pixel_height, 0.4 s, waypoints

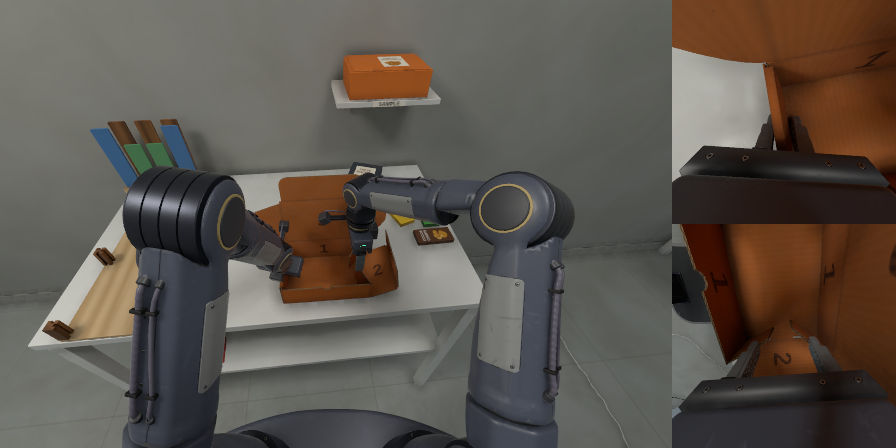R 58 602 479, 0 100 1, -10 -1 99, 70. L -146 665 474, -4 90 43, 98 12 -16, 22. Base. Head 0 45. Camera 689, 0 71 71, 100 0 0

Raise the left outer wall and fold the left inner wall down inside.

R356256080499500500501 L285272011501500500508 B500500500 E501500
